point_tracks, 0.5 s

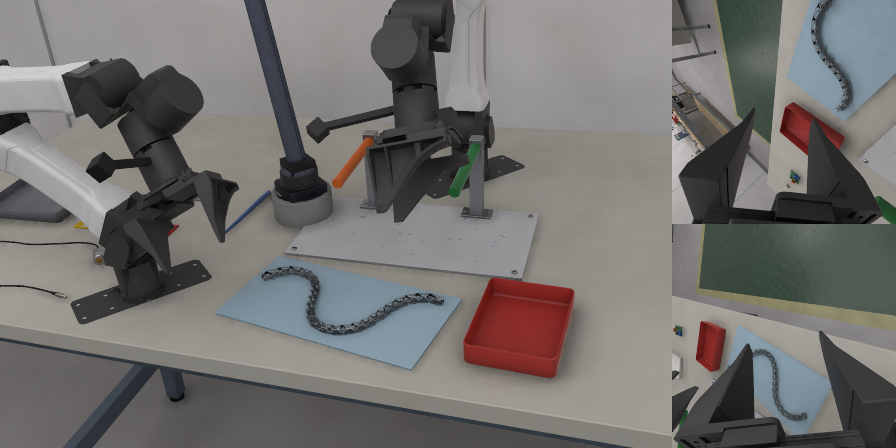R -173 31 926, 47 87 -14, -86 49 18, 75. L 68 -19 970, 5 98 -21, 40 17 90, 61. Camera 1464, -9 -87 -48
0: (146.3, 161.9, 0.943)
1: (223.2, 229.4, 0.918)
2: (157.7, 267.7, 0.935)
10: (382.7, 116.6, 0.995)
11: (399.6, 213.6, 1.007)
12: (377.8, 201.3, 0.934)

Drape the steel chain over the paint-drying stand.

0: (146.2, 161.9, 0.943)
1: (223.1, 229.4, 0.918)
2: (157.6, 267.7, 0.935)
10: (374.1, 155.4, 1.003)
11: (413.9, 243.3, 1.001)
12: (385.9, 242.8, 0.949)
